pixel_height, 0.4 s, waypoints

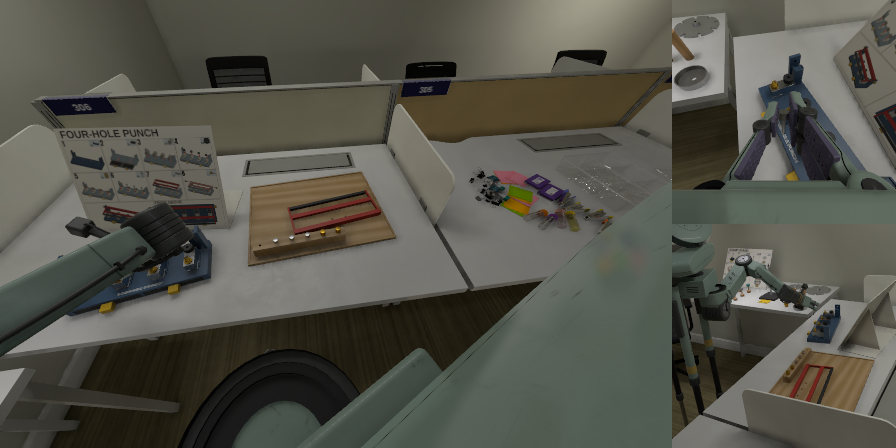R -481 403 247, -83 55 8, 10 0 99, 13. Base. Head -32 48. Camera 543, 0 74 67, 100 0 0

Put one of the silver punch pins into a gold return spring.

R053269135506510541487 B500500500
